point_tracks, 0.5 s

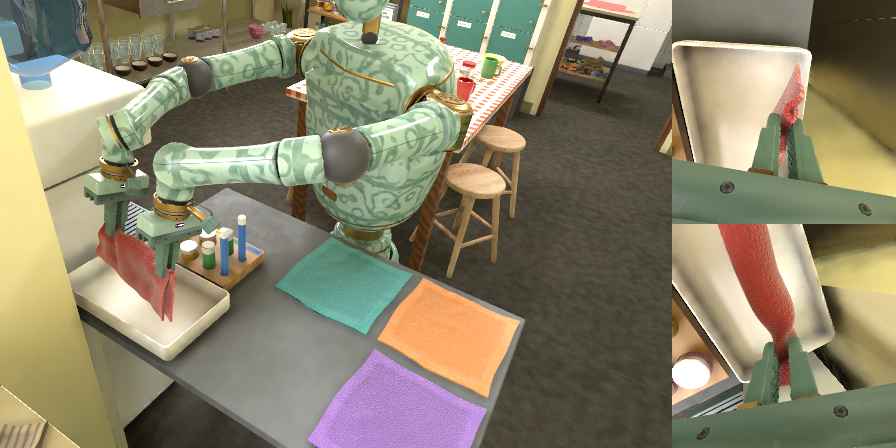R -459 9 1019, -24 88 41, -60 20 -78, 11. L -325 86 934, -24 88 40, -59 19 -78, 9. Base. Camera 816, 11 -81 -58
0: (117.4, 173.9, 0.970)
1: (121.2, 225.8, 1.031)
2: (107.1, 228.8, 1.007)
10: (171.3, 211.9, 0.886)
11: (157.8, 270.1, 0.923)
12: (170.9, 266.0, 0.946)
base: (0.000, 0.000, 0.000)

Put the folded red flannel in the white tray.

0: (97.2, 180.8, 0.952)
1: (95.3, 235.9, 0.999)
2: (83.9, 238.1, 0.976)
10: (162.7, 214.1, 0.886)
11: (146.7, 274.6, 0.910)
12: (157.0, 271.3, 0.933)
